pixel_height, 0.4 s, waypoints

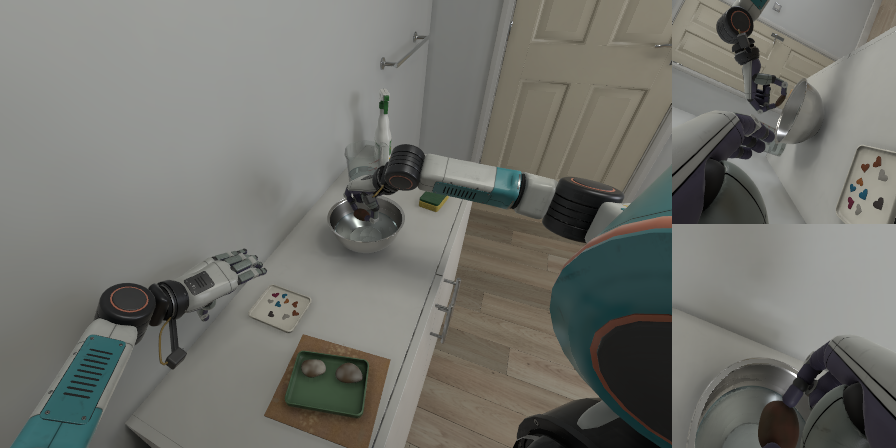R 24 552 701, -7 99 7, -62 -10 77, 14, tips 15 18 110, 19 62 105, 7 33 70, -7 29 64, -17 31 57. L -237 535 446, 2 85 52, -78 34 -53, 93, tips 15 24 116, 21 -117 111, 4 -118 115, -13 -119 111, -29 -113 89. Camera 688, -4 64 77, 100 7 0

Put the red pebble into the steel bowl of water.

R362213099496508496486t501521492i504482488m500500500r500500499l501500501 L234292153t500500500m500500500r500499500l500500500
